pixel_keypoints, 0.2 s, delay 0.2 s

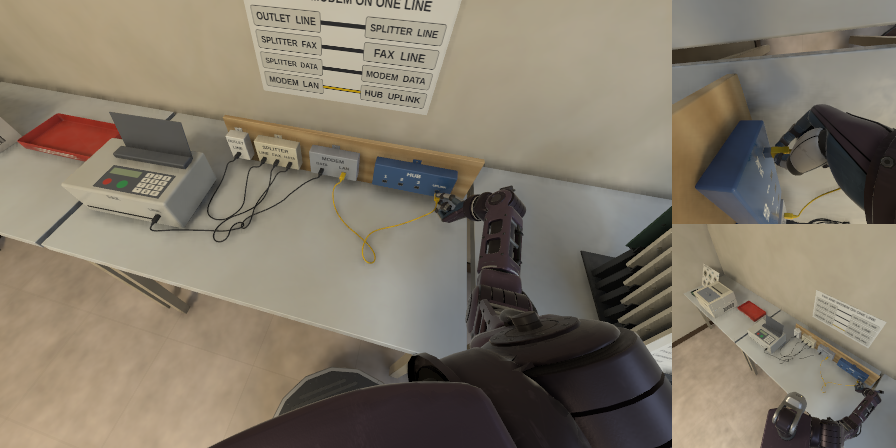R 297 -75 779, -48 -60 64, -3 74 68, 0, tips 8 31 103, 14 47 106, 6 38 53, -9 36 47, -19 35 43. Base. Head -19 55. Camera 656, 0 -57 -82

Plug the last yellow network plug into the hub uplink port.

R633493502602450499599463506t506516494i503479490m500500500r500500500l500500500 B500500500
